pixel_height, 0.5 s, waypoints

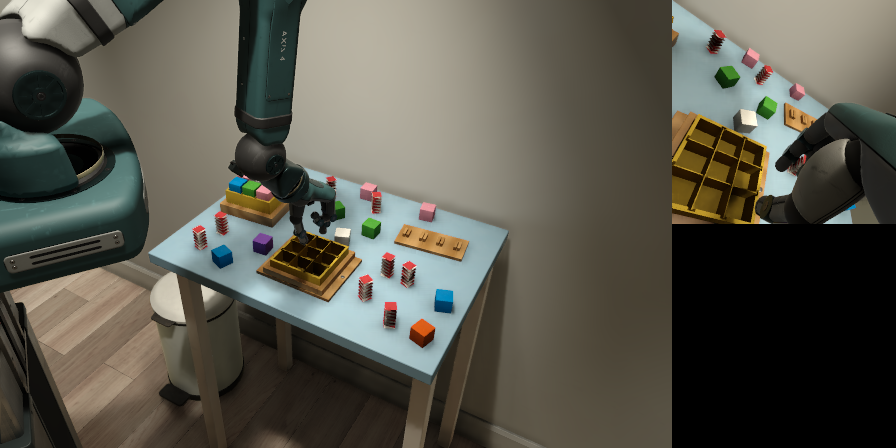R -29 621 828, 0 100 0, 75 0 66, 18, tips 15 24 124, 15 69 126, 6 44 74. Base. Camera 743, 1 59 81, 100 -2 0

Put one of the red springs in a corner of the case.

R366263081499522500501t500500500i500500500m500500500 B500500499
